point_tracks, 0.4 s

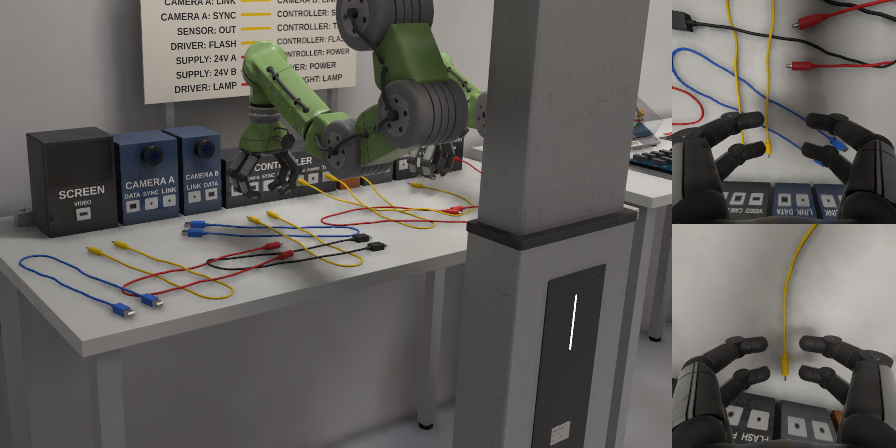R 226 -111 2075, -2 95 30, -61 23 -76, 30, tips 19 -23 130, 18 23 131, -18 23 131, -18 -23 131. L -138 -54 1697, -2 95 30, -81 16 -57, 40, tips 18 28 130, 18 -27 130, -18 -27 130, -18 27 130. Base. Camera 551, 2 -95 -30
0: (432.9, 126.8, 2.038)
1: (435.5, 174.5, 2.094)
2: (424.4, 178.5, 2.056)
3: (0.019, -0.023, 0.130)
4: (0.018, 0.023, 0.131)
5: (-0.018, 0.023, 0.131)
6: (-0.018, -0.023, 0.131)
10: (263.8, 134.5, 1.660)
11: (250.8, 197.4, 1.680)
12: (277.0, 193.0, 1.713)
13: (0.018, 0.028, 0.130)
14: (0.018, -0.027, 0.130)
15: (-0.018, -0.027, 0.130)
16: (-0.018, 0.027, 0.130)
base: (0.000, 0.000, 0.000)

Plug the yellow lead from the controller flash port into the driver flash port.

0: (431.9, 138.2, 2.046)
1: (433.3, 185.9, 2.098)
2: (424.8, 189.1, 2.068)
3: (0.019, -0.019, 0.130)
4: (0.018, 0.015, 0.131)
5: (-0.018, 0.015, 0.131)
6: (-0.018, -0.015, 0.131)
10: (263.8, 134.5, 1.660)
11: (250.7, 197.4, 1.679)
12: (277.0, 193.0, 1.714)
14: (0.018, -0.028, 0.130)
15: (-0.018, -0.028, 0.130)
16: (-0.018, 0.028, 0.130)
